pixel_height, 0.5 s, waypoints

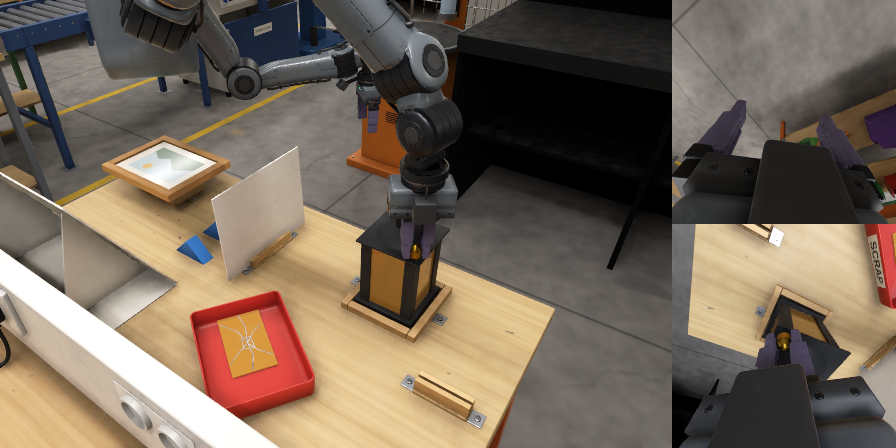R 123 510 630, 0 100 0, -100 0 0, 19. L 93 681 1463, 0 100 0, 25 0 -97, 94. Base. Camera 684, 0 59 81, 100 1 0

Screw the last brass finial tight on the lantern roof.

R414247174500559500494 L366120002 B500500500
